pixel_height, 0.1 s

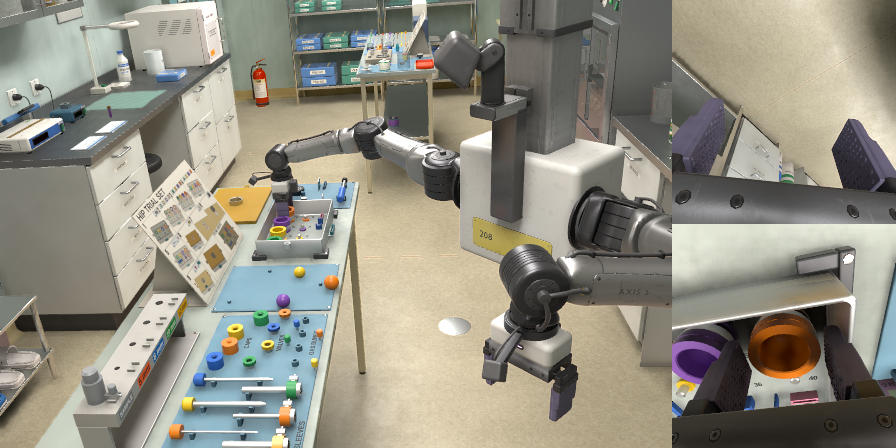R -232 813 1937, 0 100 0, 10 0 100, 64. L 218 600 718, 0 100 0, -63 0 78, 94. Base. Camera 864, -3 42 91, 100 8 0

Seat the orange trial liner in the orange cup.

R283202073500499500487 L526388264 B500500500
